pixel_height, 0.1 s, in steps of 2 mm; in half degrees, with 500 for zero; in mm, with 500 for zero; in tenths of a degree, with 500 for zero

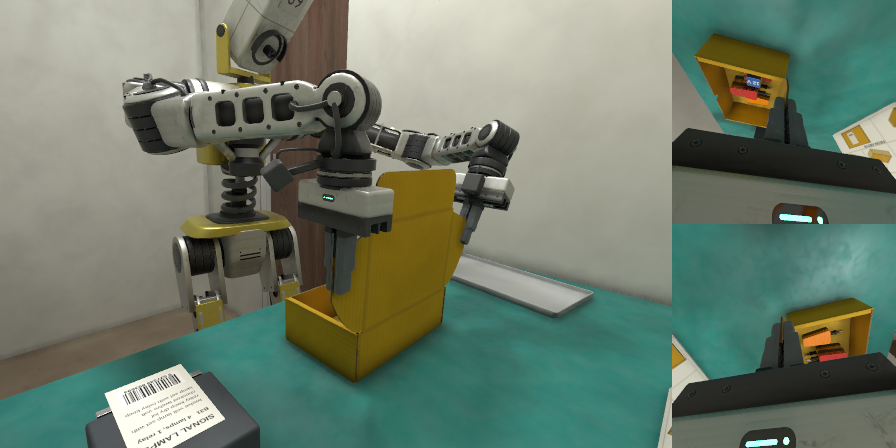R 8 162 401, -2 100 2, -71 -3 71, 2. L 247 160 642, -35 89 -31, 71 3 -71, 3. Base. Camera 1129, 1 22 98, 100 -3 0

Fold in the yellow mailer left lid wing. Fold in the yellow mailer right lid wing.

R338281484500500500498 L461236485500499500502 B500500500
